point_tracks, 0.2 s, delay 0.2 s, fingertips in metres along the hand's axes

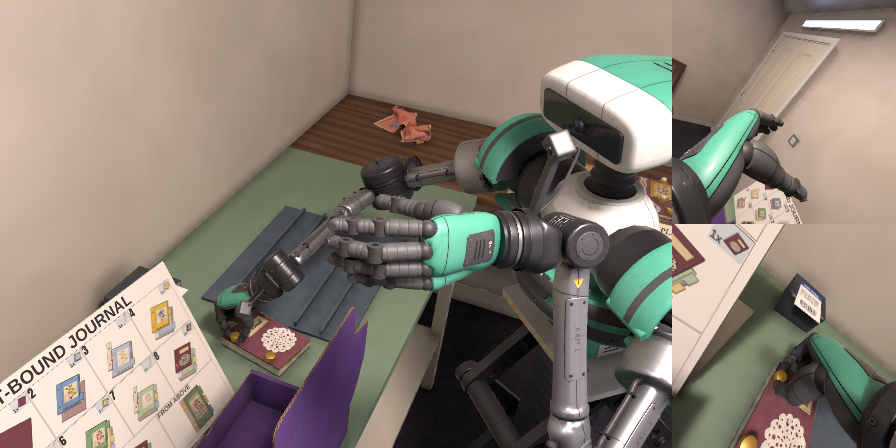R -205 224 1324, -5 83 55, -89 -30 36, 6, tips 14 31 124, 16 60 125, 7 45 63, -10 41 57, -22 42 52. L 30 -8 675, -90 -20 39, 44 -28 86, 96, tips 15 12 123, 21 -106 124, 4 -106 125, -13 -107 122, -28 -104 102. Base. Camera 979, 6 -83 -56
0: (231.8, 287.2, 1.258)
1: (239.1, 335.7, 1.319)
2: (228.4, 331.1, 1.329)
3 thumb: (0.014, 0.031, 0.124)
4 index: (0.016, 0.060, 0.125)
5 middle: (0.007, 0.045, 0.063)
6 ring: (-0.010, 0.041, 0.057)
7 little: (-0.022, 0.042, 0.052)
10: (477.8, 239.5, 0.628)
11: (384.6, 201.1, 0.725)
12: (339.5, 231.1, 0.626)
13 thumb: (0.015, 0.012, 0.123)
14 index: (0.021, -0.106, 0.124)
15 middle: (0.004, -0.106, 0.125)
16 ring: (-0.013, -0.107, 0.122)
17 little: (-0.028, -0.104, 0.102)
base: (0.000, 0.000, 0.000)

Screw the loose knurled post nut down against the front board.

0: (230.6, 287.7, 1.259)
1: (236.0, 336.0, 1.320)
2: (229.4, 331.2, 1.331)
3 thumb: (0.017, 0.043, 0.121)
4 index: (0.017, 0.049, 0.121)
5 middle: (0.007, 0.044, 0.063)
6 ring: (-0.010, 0.043, 0.056)
7 little: (-0.021, 0.041, 0.052)
10: (477.0, 239.9, 0.628)
11: (383.9, 201.4, 0.725)
12: (338.6, 231.5, 0.626)
